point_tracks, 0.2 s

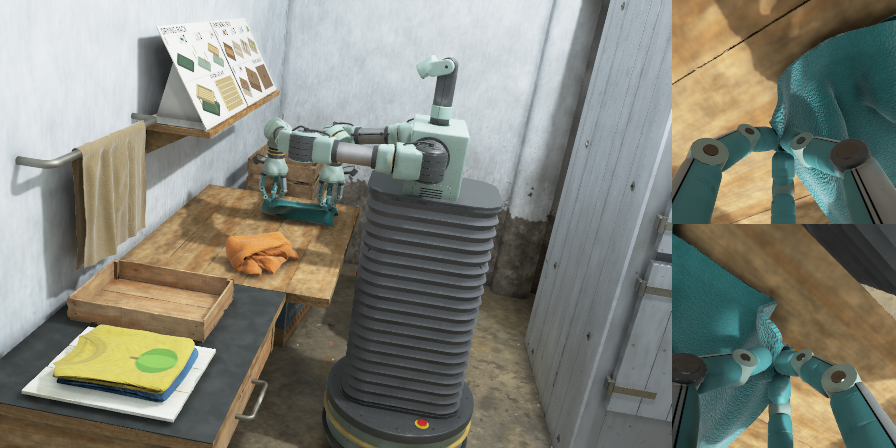R -26 -65 2181, -12 93 35, 2 36 -93, 7, tips 0 -19 143, 3 -2 146, -12 2 145. L -221 -90 2184, -12 93 35, 11 -34 93, 5, tips 0 5 146, 9 -9 146, -11 -7 143. Base. Camera 1593, 11 -93 -35
0: (331.4, 171.2, 2.138)
1: (327.4, 202.9, 2.193)
2: (327.5, 205.5, 2.168)
3: (0.000, -0.019, 0.143)
4: (0.003, -0.002, 0.146)
5: (-0.012, 0.002, 0.145)
10: (274.3, 164.0, 2.142)
11: (272.2, 196.1, 2.196)
12: (270.8, 198.2, 2.172)
13: (0.000, 0.005, 0.146)
14: (0.009, -0.009, 0.146)
15: (-0.011, -0.007, 0.143)
base: (0.000, 0.000, 0.000)

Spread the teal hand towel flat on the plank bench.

0: (332.5, 167.9, 2.135)
1: (328.4, 199.1, 2.197)
2: (328.7, 203.1, 2.158)
3: (0.000, -0.003, 0.134)
4: (-0.028, -0.016, 0.117)
5: (0.019, -0.011, 0.121)
10: (275.1, 160.5, 2.138)
11: (273.4, 192.0, 2.199)
12: (271.1, 195.5, 2.161)
13: (0.000, -0.020, 0.129)
14: (-0.021, 0.012, 0.121)
15: (0.010, 0.006, 0.126)
